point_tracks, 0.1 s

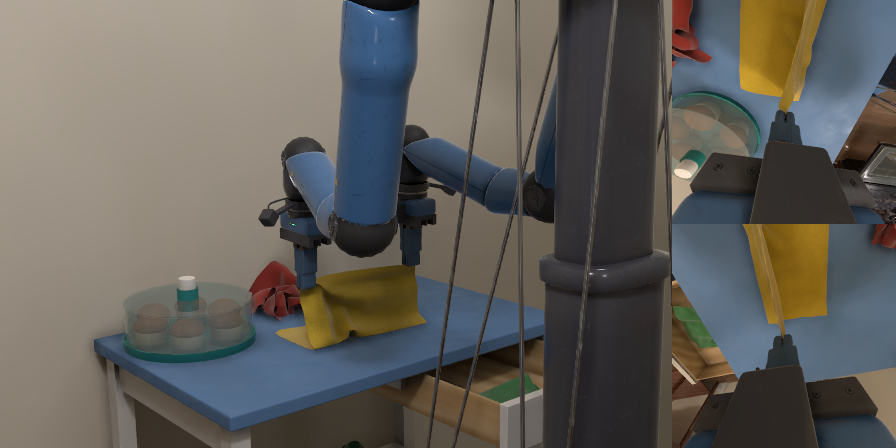R 145 67 1919, 2 98 22, -58 -17 80, 2. L -54 102 1782, 1 97 23, 58 18 -80, 2. Base. Camera 1401, -3 -98 -20
0: (409.8, 197.0, 1.892)
1: (413.5, 258.9, 1.910)
2: (406.3, 256.7, 1.927)
10: (304.0, 214.6, 1.755)
11: (308.6, 281.0, 1.773)
12: (301.9, 278.3, 1.791)
base: (0.000, 0.000, 0.000)

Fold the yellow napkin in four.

0: (412.2, 195.8, 1.886)
1: (416.4, 258.0, 1.903)
2: (408.4, 255.5, 1.922)
10: (307.0, 213.4, 1.746)
11: (311.6, 280.2, 1.765)
12: (304.3, 277.2, 1.783)
